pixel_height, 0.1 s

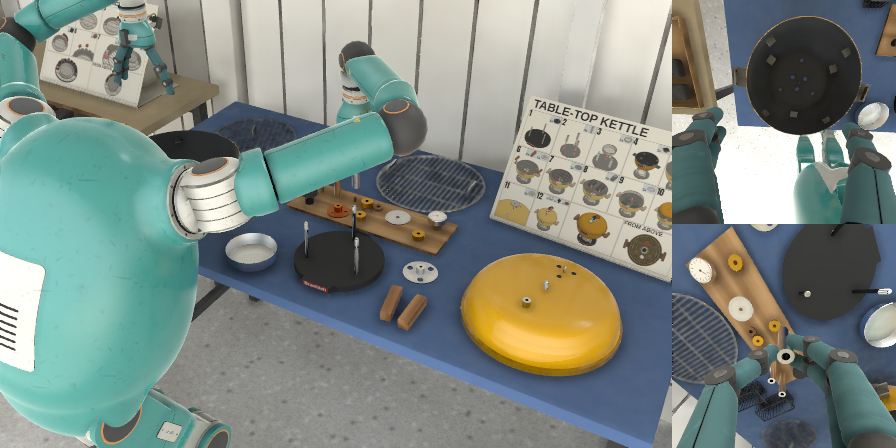R 40 799 1400, 0 100 0, -85 0 -53, 6, tips 0 -13 145, 12 10 146, -12 10 146. L -440 676 1547, 0 100 0, 86 0 -51, 126, tips 0 75 145, 12 -74 147, -12 -74 147. Base. Camera 987, 0 57 82, 100 1 0

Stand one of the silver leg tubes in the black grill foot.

R355165204499497501494t500512495i500491496m500491496 L144081311500500500500 B500500500
